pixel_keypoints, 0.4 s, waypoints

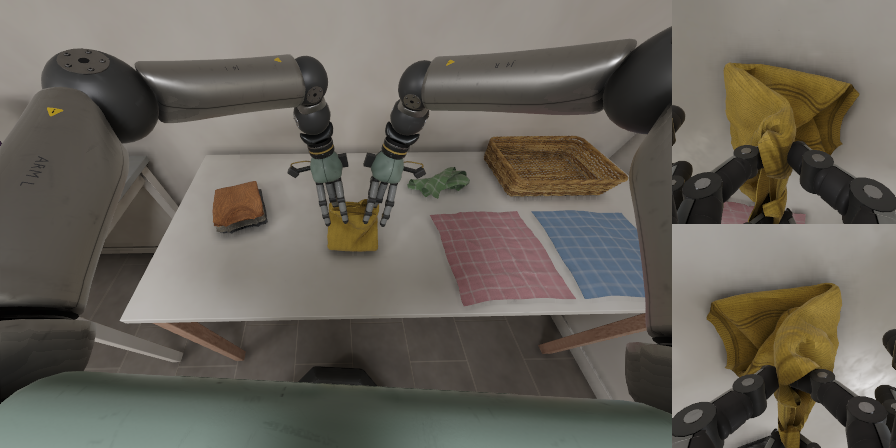R 99 -65 650, -23 69 69, 0 71 -71, 1, tips 0 -11 144, 23 78 145, 0 8 145, -23 77 146. L 1 -66 653, 22 69 69, 0 -71 71, 0, tips 0 10 144, 23 -78 145, 0 -8 145, -23 -78 145. Base. Camera 611, 0 -61 -79

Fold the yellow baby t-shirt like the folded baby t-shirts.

R546416601531466581532469591t500509496i500500500m500488495r500500500 L490415599499465579499468589t500492497i500500500m500512494r500500499 B500500500
